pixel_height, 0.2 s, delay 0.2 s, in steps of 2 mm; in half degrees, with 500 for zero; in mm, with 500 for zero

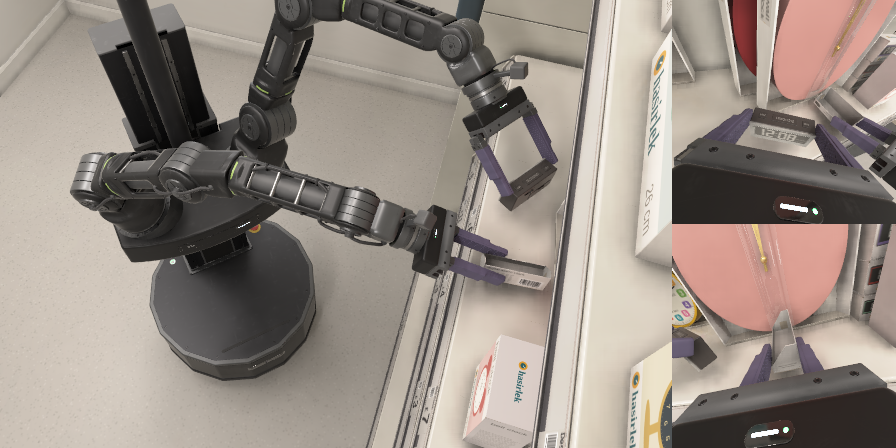R 281 875 443, 92 31 -22, -23 0 -97, 40. L 347 825 602, 50 56 -66, -80 0 -60, 104. Camera 2115, 0 86 51, 100 0 0

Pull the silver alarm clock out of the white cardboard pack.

R495270610500502500498 L522182624501495500490
